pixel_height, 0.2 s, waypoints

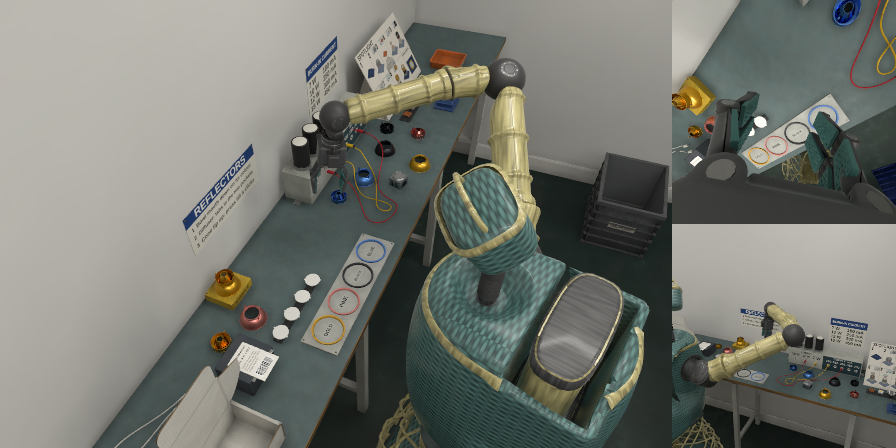R -72 1070 1181, -13 99 -11, 98 15 13, 72. Base. Camera 1322, -3 72 69, 100 5 0

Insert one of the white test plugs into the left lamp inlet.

R315194264503465505500 B500500500
